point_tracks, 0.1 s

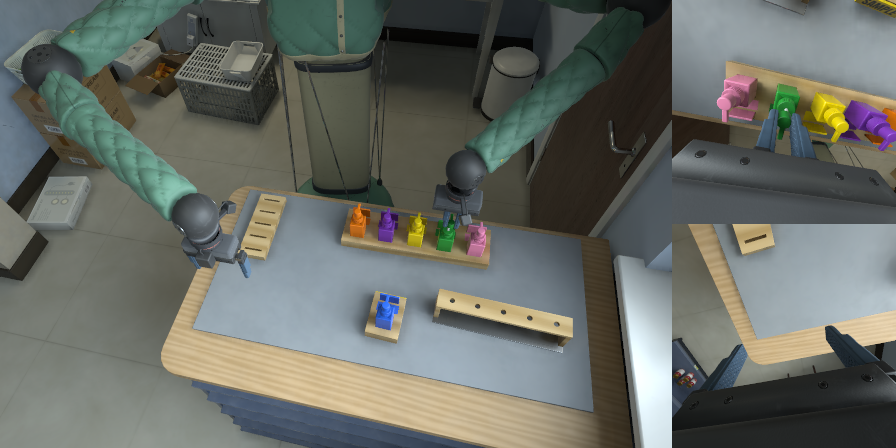R -262 101 1076, 5 56 83, 97 16 -17, 110. L 301 -4 1214, 5 56 82, -97 -16 17, 18. Base. Camera 1159, -5 -57 -82
0: (207.3, 238.8, 0.977)
1: (195.9, 261.6, 1.087)
2: (248.2, 271.4, 1.065)
10: (458.0, 193.0, 1.115)
11: (443.0, 220.3, 1.217)
12: (457.6, 222.6, 1.210)
base: (0.000, 0.000, 0.000)

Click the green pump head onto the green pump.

0: (207.3, 238.9, 0.977)
1: (196.0, 261.7, 1.087)
2: (248.2, 271.5, 1.065)
10: (457.3, 193.4, 1.115)
11: (444.1, 220.8, 1.217)
12: (455.2, 222.6, 1.212)
